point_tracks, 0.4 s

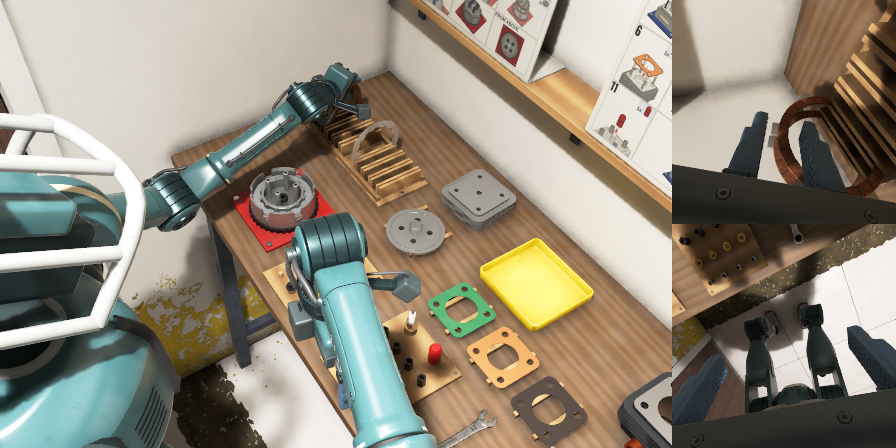R -6 160 870, 0 66 75, 32 71 -63, 110. L 29 -281 1481, 39 -30 87, -45 76 47, 30. Base. Camera 1047, 0 -66 -75
0: (329.3, 297.7, 0.780)
1: (314.3, 313.0, 0.911)
2: (348.1, 402.2, 0.829)
10: (325.6, 95.0, 1.376)
11: (343.6, 96.7, 1.492)
12: (354.7, 75.9, 1.469)
base: (0.000, 0.000, 0.000)

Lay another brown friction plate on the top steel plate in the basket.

0: (329.3, 297.3, 0.780)
1: (314.2, 312.7, 0.911)
2: (348.0, 401.9, 0.829)
10: (328.6, 92.4, 1.391)
11: (349.5, 88.1, 1.500)
12: (353.9, 79.9, 1.491)
